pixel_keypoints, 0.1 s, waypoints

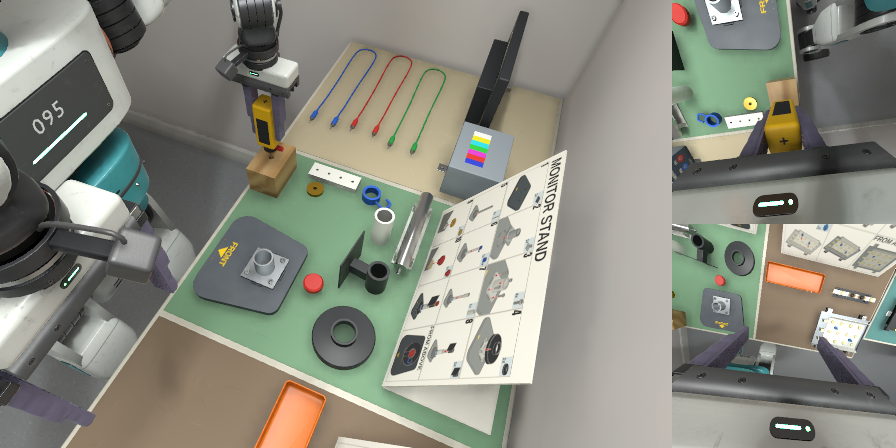R -207 114 414, -4 57 82, -33 77 -55, 128. L -141 -196 883, -4 57 82, -92 -34 19, 42. Base. Camera 770, 4 -57 -82

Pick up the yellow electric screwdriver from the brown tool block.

R229589499 L426286501421353499443364501 B500500500
